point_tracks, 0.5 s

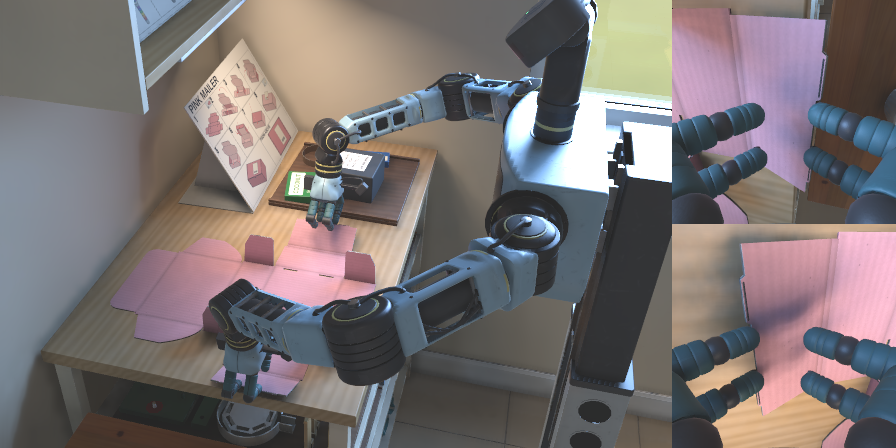R -26 13 1776, -7 92 39, -25 36 -90, 27, tips 19 -23 110, 19 20 109, -19 20 109, -19 -23 110. L -148 278 1394, 4 67 74, -25 72 -65, 26, tips 19 23 110, 19 -20 109, -19 -20 109, -19 22 110. Base. Camera 1062, 1 -82 -58
0: (326.8, 178.9, 1.729)
1: (326.1, 224.8, 1.797)
2: (320.7, 232.3, 1.755)
3: (0.019, -0.023, 0.110)
4: (0.019, 0.020, 0.109)
5: (-0.019, 0.020, 0.109)
6: (-0.019, -0.023, 0.110)
10: (243.6, 341.0, 1.305)
11: (247.7, 390.0, 1.379)
12: (256.0, 368.0, 1.409)
13: (0.019, 0.023, 0.110)
14: (0.019, -0.020, 0.109)
15: (-0.019, -0.020, 0.109)
16: (-0.019, 0.022, 0.110)
base: (0.000, 0.000, 0.000)

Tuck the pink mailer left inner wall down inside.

0: (321.9, 175.1, 1.678)
1: (321.0, 223.2, 1.742)
2: (316.1, 229.7, 1.706)
3: (0.019, -0.016, 0.107)
6: (-0.019, -0.016, 0.107)
10: (250.6, 310.4, 1.318)
11: (255.1, 358.7, 1.394)
12: (262.1, 340.4, 1.420)
13: (0.019, 0.015, 0.107)
16: (-0.019, 0.017, 0.108)
